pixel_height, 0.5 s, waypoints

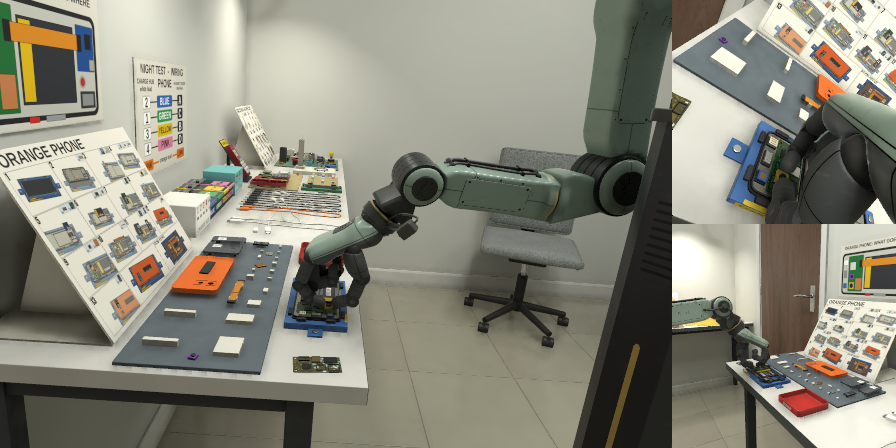R 14 355 733, 0 100 0, -99 0 12, 1, tips 22 42 128, 24 70 131, 8 54 76, -14 51 67. Base. Camera 376, 2 27 96, 100 -8 0

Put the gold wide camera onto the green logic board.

R327308019500500500499t500504498i501496498m500499501r500499501 B500500500
